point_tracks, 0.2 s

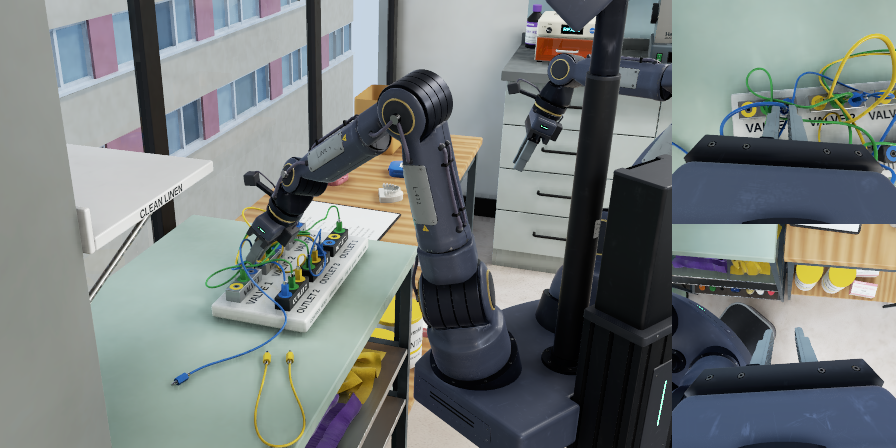R 407 -137 1745, -36 83 43, 17 -39 90, 30. L -161 63 1572, -47 67 58, 49 -35 80, 11. Base. Camera 788, -1 -92 -40
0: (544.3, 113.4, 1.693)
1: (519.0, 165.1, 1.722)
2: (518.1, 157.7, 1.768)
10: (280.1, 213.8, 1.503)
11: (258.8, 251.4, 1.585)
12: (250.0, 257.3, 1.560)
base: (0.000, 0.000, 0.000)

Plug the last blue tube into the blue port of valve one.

10: (279.7, 215.6, 1.507)
11: (257.0, 254.0, 1.585)
12: (251.4, 257.8, 1.569)
